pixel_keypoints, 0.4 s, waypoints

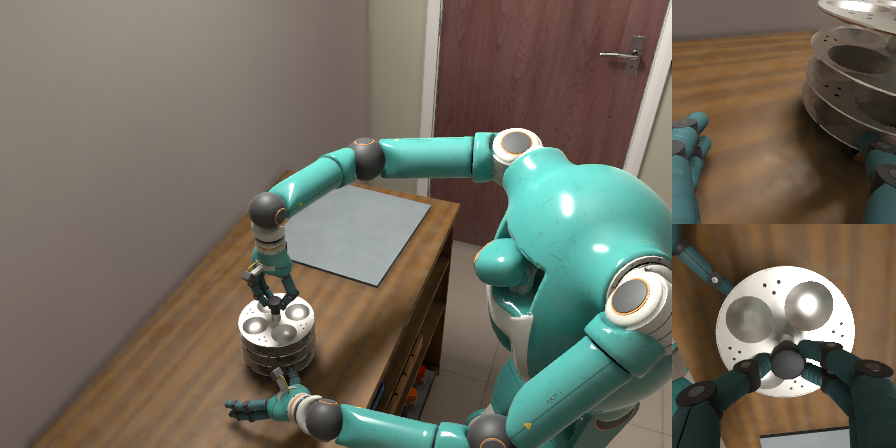R -130 165 1348, 1 81 58, -86 -30 42, 21, tips 0 -18 145, 12 20 146, -12 21 146. L -156 350 1327, -58 -2 81, 74 -41 52, 126, tips 0 75 145, 12 -74 147, -12 -74 147. Base. Camera 1091, -3 -81 -58

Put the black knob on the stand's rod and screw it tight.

R434549502439620500438608503t500529484i500477490m500476491 L455768501453720501397775501t500497502 B500500500
